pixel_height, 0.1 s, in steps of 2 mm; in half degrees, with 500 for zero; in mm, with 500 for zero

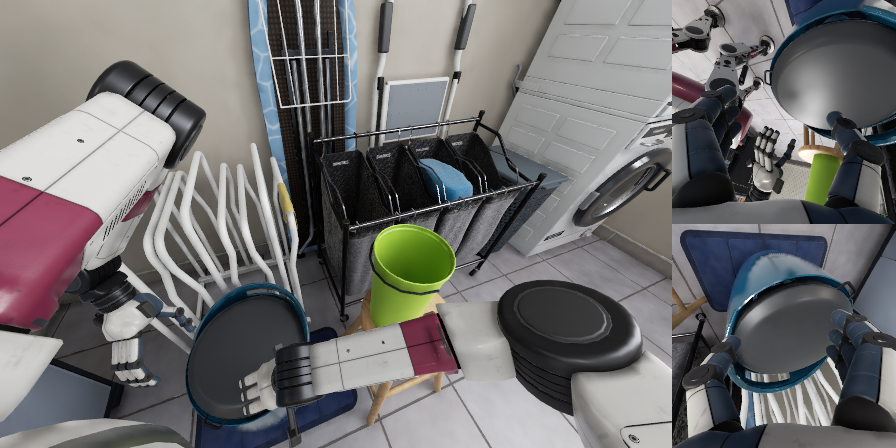R -137 602 133, -36 92 16, -86 -26 -45, 104, tips 0 -62 145, 23 60 147, 0 60 147, -23 60 147. L -366 535 176, 36 89 -29, 14 26 96, 104, tips 0 61 145, 23 -60 147, 0 -60 147, -23 -60 147. Camera 1129, 0 67 74, 100 0 0

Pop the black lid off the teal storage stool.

R274381263500500500501t500499500i500500500m500500500r500500500 L170350287498470506501t500501500i500500500m500500500r500500500
